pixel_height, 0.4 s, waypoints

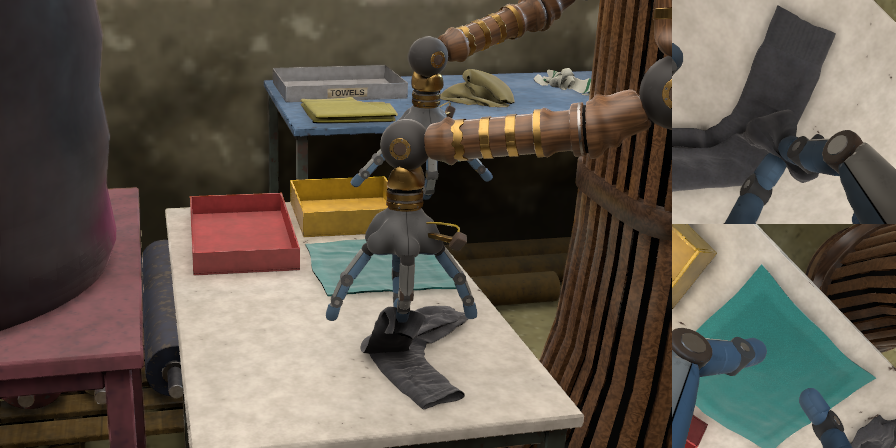R 196 646 1965, 0 100 0, 17 0 -98, 49, tips 0 -35 179, 146 0 157, 0 34 178, -146 0 157. L 119 694 1441, 1 100 -10, 5 -10 -99, 0, tips 0 7 177, 116 0 177, -1 -12 176, -116 0 177. Base. Camera 808, 0 35 94, 100 -1 0

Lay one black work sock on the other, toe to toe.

R421185161500500500501t500500500i501500500m500500500r500500500 L421340080473473496500t500474480i500500500m501536470r500500500 B500500500
